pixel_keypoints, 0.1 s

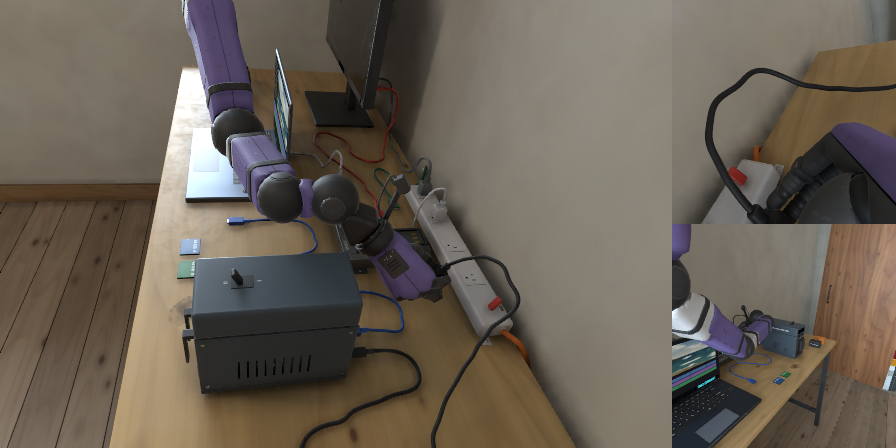R 176 90 738, 64 22 74, 34 78 -53, 22, tips 12 19 124, 21 56 121, 4 55 122, -8 26 68, -19 29 65. Base. Camera 595, 12 -77 -63

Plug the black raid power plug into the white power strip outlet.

R559566519597568505605586514t501518497i499491497m501491496r499500500l501501500 B500500500
